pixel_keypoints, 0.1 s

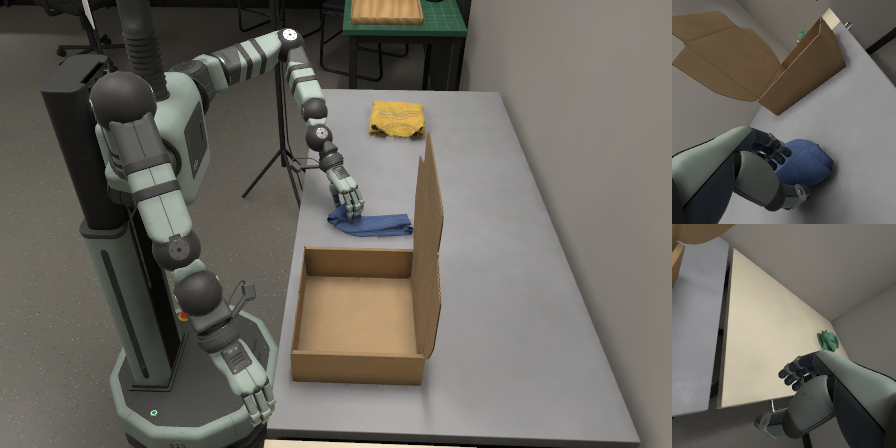R -130 278 904, 0 78 63, 66 47 -58, 50, tips 13 8 104, 17 70 105, 3 71 105, -11 71 102. L 24 -32 1467, 13 88 45, -56 -31 77, 39, tips 13 -14 105, 18 -65 106, 3 -65 105, -11 -66 102. Base. Camera 1702, 0 -78 -63

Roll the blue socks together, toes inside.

R410687500t500501500i500499500m500499500r500500500 L503417496501475500517487497t500501500i500499500m500499500r500499500
